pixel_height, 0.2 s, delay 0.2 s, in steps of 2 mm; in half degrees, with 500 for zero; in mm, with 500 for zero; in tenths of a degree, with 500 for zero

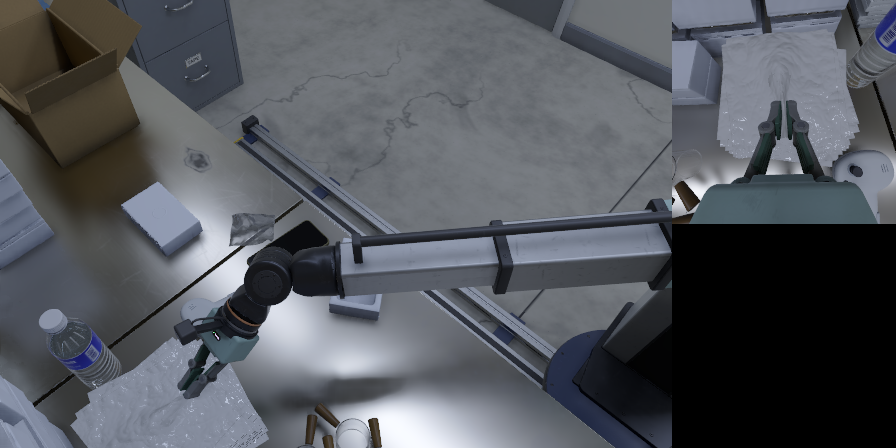R -227 818 287, -58 66 -48, -64 0 77, 6. Base. Camera 1682, 0 81 59, 100 0 0

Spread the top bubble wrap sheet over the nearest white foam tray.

R188355477500501499502 B500500500
